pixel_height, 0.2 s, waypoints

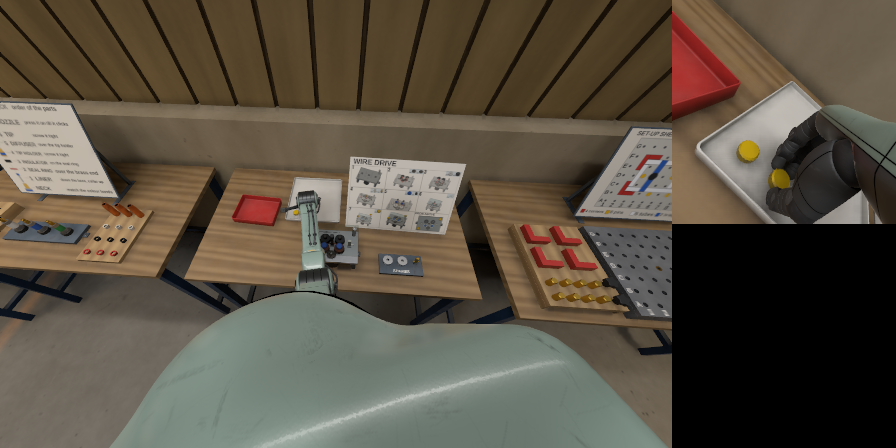R -138 864 649, 0 100 0, -11 0 99, 22, tips 20 35 148, 31 76 150, 7 76 150, -13 52 68. Base. Head -26 56. Camera 888, 0 83 56, 100 0 0

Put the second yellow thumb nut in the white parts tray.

R306211024500501500501t500500500i500501500m500499500r500500500 B500500500 E501500
